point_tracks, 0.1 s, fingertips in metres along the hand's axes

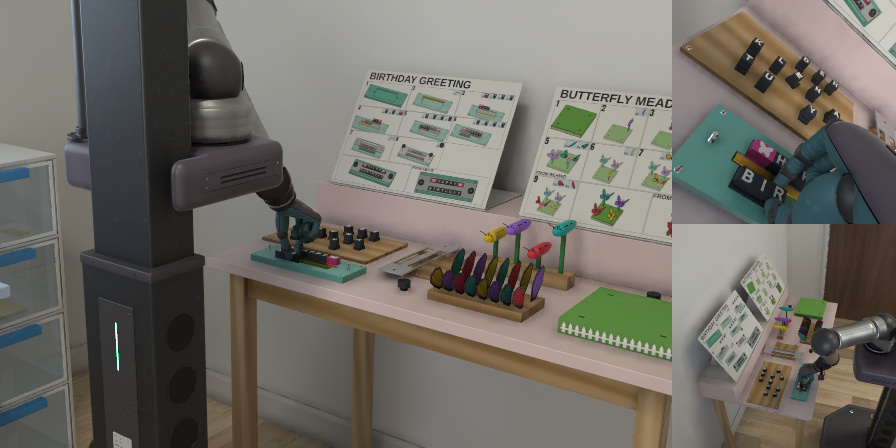R -88 60 1862, -2 96 29, 60 -22 77, 3, tips 16 34 123, 17 58 125, 7 45 63, -11 43 56, -22 42 51. Base. Camera 589, 2 -96 -27
0: (293.2, 196.2, 1.827)
1: (289.5, 252.8, 1.853)
2: (296.4, 250.1, 1.870)
3 thumb: (0.016, 0.034, 0.123)
4 index: (0.017, 0.058, 0.125)
5 middle: (0.007, 0.045, 0.063)
6 ring: (-0.011, 0.043, 0.056)
7 little: (-0.022, 0.042, 0.051)
base: (0.000, 0.000, 0.000)

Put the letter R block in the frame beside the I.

0: (292.6, 196.9, 1.827)
1: (289.4, 253.3, 1.854)
2: (295.5, 251.0, 1.870)
3 thumb: (0.016, 0.037, 0.123)
4 index: (0.017, 0.055, 0.125)
6 ring: (-0.011, 0.044, 0.055)
